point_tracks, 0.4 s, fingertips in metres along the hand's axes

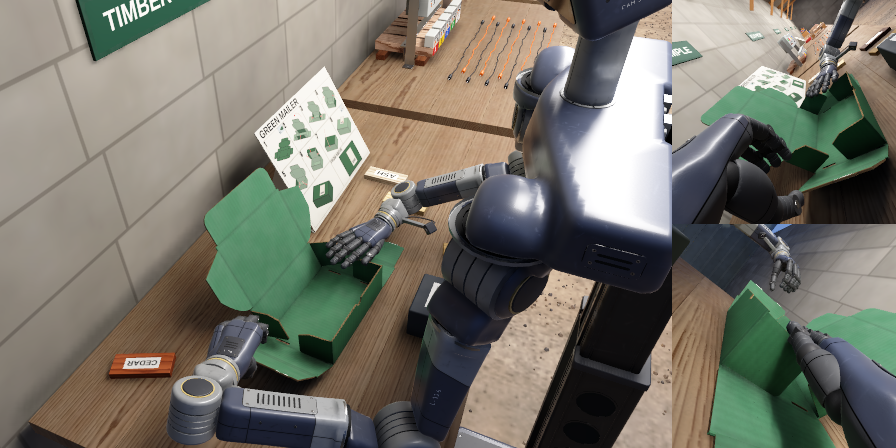R 46 114 1304, -43 89 14, -49 -10 -87, 27, tips 50 105 75, 26 141 100, 4 154 102, -17 145 97, -40 125 83. L -141 226 958, 4 39 92, -20 91 -37, 35, tips 15 -24 124, 21 -74 125, 4 -74 125, -12 -73 122, -28 -75 110. Base. Camera 1767, -1 -78 -63
0: (376.7, 226.1, 1.287)
1: (359.1, 271.4, 1.324)
2: (349.9, 271.0, 1.283)
3 thumb: (0.050, 0.105, 0.075)
4 index: (0.026, 0.141, 0.100)
5 middle: (0.004, 0.154, 0.102)
6 ring: (-0.017, 0.145, 0.097)
7 little: (-0.040, 0.125, 0.083)
10: (240.4, 339.1, 0.847)
11: (250.3, 368.5, 0.947)
12: (258.4, 336.9, 0.968)
13 thumb: (0.015, -0.024, 0.124)
14 index: (0.021, -0.074, 0.125)
15 middle: (0.004, -0.074, 0.125)
16 ring: (-0.012, -0.073, 0.122)
17 little: (-0.028, -0.075, 0.110)
base: (0.000, 0.000, 0.000)

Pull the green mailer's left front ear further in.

0: (376.5, 227.6, 1.289)
1: (359.1, 272.5, 1.328)
2: (349.6, 272.4, 1.286)
3 thumb: (0.051, 0.103, 0.077)
4 index: (0.027, 0.144, 0.096)
6 ring: (-0.018, 0.145, 0.097)
7 little: (-0.040, 0.121, 0.088)
10: (268.2, 285.6, 0.928)
11: (261.6, 330.4, 1.008)
12: (273.4, 306.1, 1.040)
13 thumb: (0.015, -0.022, 0.124)
14 index: (0.021, -0.072, 0.125)
15 middle: (0.004, -0.073, 0.125)
17 little: (-0.027, -0.075, 0.110)
base: (0.000, 0.000, 0.001)
